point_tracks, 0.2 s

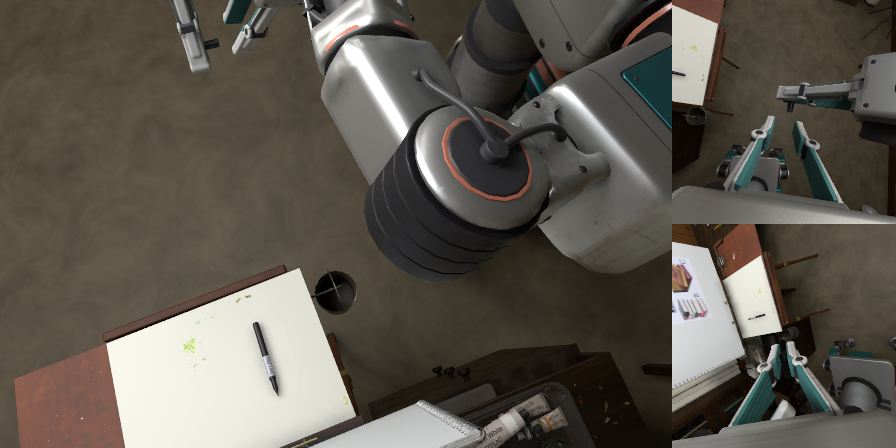R -189 -229 774, 15 81 57, -22 -53 82, 11. L -124 -255 736, -41 24 88, -29 -95 12, 32. Camera 1788, -1 -24 -97
0: (168.9, -38.9, 0.706)
1: (197.2, 58.5, 0.762)
2: (196.8, 51.9, 0.787)
10: (267.6, -31.8, 0.630)
11: (234.0, 8.7, 0.739)
12: (245.0, 45.3, 0.733)

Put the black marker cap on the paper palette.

0: (169.0, -39.0, 0.706)
1: (197.2, 57.3, 0.766)
2: (196.9, 53.0, 0.782)
10: (259.8, -32.4, 0.630)
11: (227.7, 6.3, 0.739)
12: (237.9, 43.3, 0.734)
